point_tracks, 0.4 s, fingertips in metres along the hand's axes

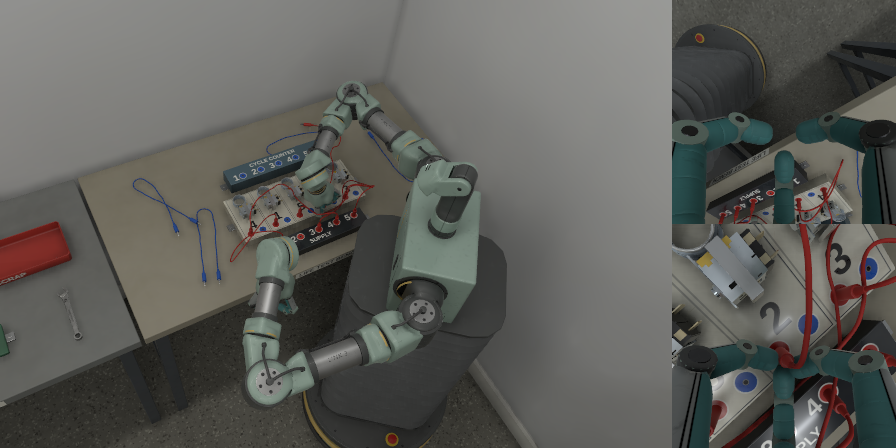R -39 -64 1871, 12 32 94, 76 58 -29, 4, tips 0 -14 133, 7 9 130, -5 2 128. L -158 203 1498, -12 56 82, -90 28 -33, 24, tips 0 20 133, 17 -10 132, -17 -10 133. Base. Camera 1540, 11 -57 -81
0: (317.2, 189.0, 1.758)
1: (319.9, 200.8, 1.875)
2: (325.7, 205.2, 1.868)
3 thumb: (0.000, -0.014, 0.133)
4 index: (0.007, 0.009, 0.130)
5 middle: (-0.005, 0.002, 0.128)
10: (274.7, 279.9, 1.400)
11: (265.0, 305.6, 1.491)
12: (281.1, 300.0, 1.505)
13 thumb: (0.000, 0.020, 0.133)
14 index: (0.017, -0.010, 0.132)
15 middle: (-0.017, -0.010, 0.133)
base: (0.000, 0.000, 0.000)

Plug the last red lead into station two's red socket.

0: (325.2, 180.0, 1.772)
1: (320.2, 200.8, 1.876)
2: (324.9, 204.4, 1.870)
3 thumb: (0.000, -0.007, 0.129)
4 index: (0.003, 0.002, 0.127)
5 middle: (-0.003, 0.002, 0.127)
10: (274.9, 279.8, 1.400)
11: (265.1, 305.5, 1.491)
12: (281.3, 299.8, 1.505)
14 index: (0.017, -0.010, 0.133)
15 middle: (-0.018, -0.010, 0.133)
base: (0.000, 0.000, -0.001)
